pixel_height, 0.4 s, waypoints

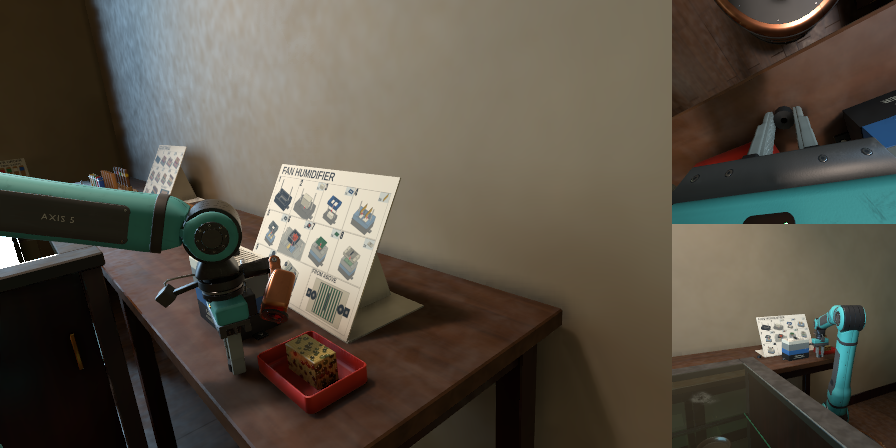R -204 394 632, 0 100 0, -43 0 90, 26. Camera 407, -3 27 96, 100 10 0

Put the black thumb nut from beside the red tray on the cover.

R235321089500467500474
